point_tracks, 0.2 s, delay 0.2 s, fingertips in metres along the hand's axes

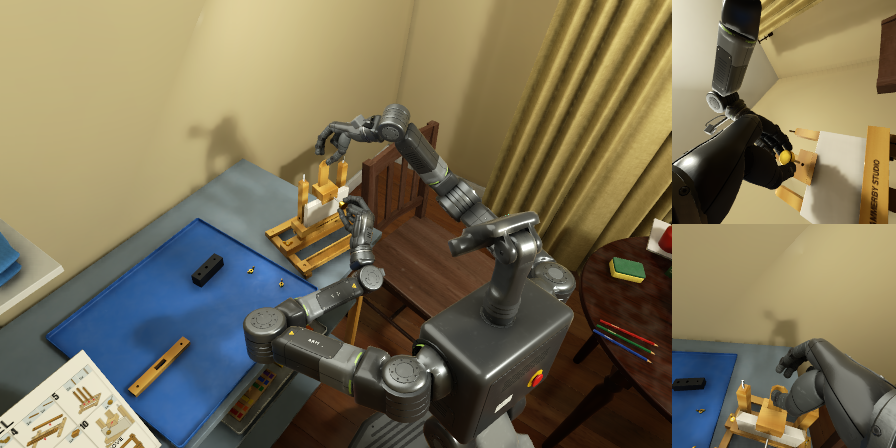R -29 -185 1289, -53 69 49, -55 -72 43, 26, tips 15 27 124, 24 67 126, 6 67 125, -10 41 66, -21 39 60. L 24 -47 1326, -63 -58 51, -59 79 17, 16, tips 16 -32 124, 24 -63 125, 6 -64 125, -10 -43 56, -22 -41 51. Base. Camera 1137, 7 -69 -72
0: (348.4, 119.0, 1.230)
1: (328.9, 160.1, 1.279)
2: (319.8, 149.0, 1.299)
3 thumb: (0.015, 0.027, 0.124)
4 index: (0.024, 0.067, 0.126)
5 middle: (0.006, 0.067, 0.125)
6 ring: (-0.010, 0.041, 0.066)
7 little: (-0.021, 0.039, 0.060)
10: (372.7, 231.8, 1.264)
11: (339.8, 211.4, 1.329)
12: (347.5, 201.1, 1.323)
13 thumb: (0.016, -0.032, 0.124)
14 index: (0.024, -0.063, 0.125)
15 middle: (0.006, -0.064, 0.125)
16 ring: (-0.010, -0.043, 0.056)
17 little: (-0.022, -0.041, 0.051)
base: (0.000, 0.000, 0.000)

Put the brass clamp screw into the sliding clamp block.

0: (347.2, 131.6, 1.260)
1: (328.4, 171.5, 1.309)
2: (319.4, 160.4, 1.329)
3 thumb: (0.014, 0.026, 0.124)
4 index: (0.024, 0.066, 0.126)
10: (372.7, 231.8, 1.264)
11: (341.4, 209.2, 1.328)
12: (345.9, 203.2, 1.324)
13 thumb: (0.017, -0.051, 0.117)
14 index: (0.022, -0.054, 0.122)
15 middle: (0.005, -0.053, 0.120)
17 little: (-0.021, -0.041, 0.051)
